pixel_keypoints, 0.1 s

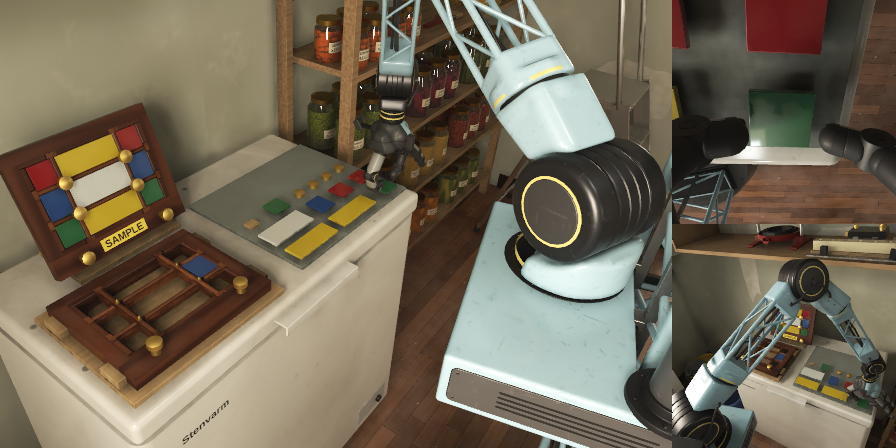R 128 -107 1465, -2 80 60, 61 -47 65, 47, tips 0 -36 158, 30 122 159, 0 34 160, -30 125 157. Base. Camera 1649, 4 -81 -58

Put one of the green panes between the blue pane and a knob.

R551380504540450502556432505t500500500i500503497m500500500r500501500 B500500500
